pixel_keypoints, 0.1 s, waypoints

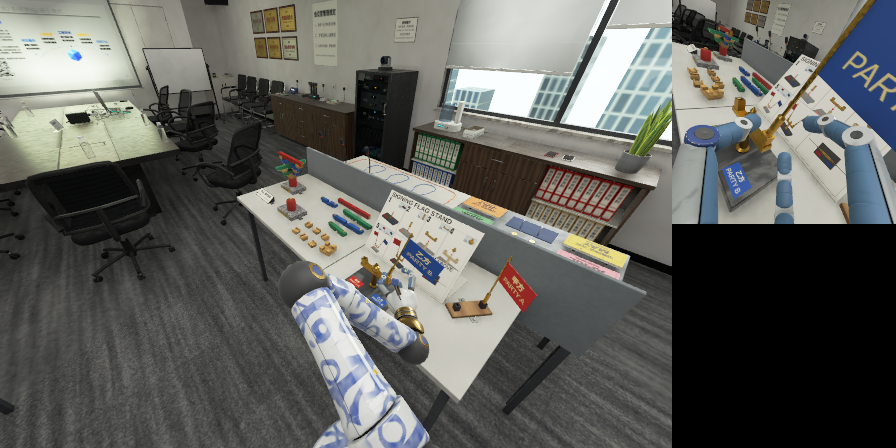R 198 175 832, 5 -48 87, 99 16 3, 53, tips 0 -38 147, 29 17 146, -29 17 146. Base. Camera 800, 0 -82 -58

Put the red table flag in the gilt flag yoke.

R566622490547577491572583492t500501500i502501500m498501500 B501500500
